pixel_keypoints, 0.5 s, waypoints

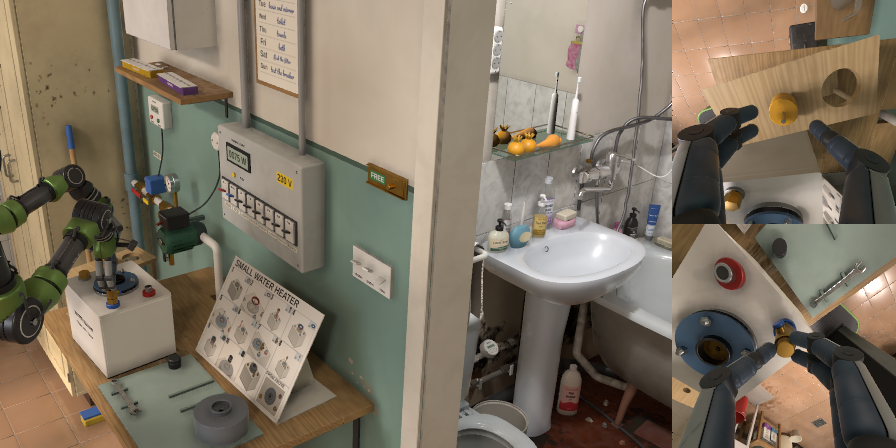R -598 156 1976, 0 92 40, 2 40 -92, 15, tips 0 -17 145, 12 15 147, -12 14 147. L -721 61 2299, -1 92 40, 91 -16 38, 56, tips 0 37 145, 12 -36 147, -12 -36 146. Base. Camera 1207, 1 -92 -40

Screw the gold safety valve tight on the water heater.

R270525500277581502274592498t500497500i500505500m500505500 L262474500282525501253531499t500500500i500500499m500500500 B500500500
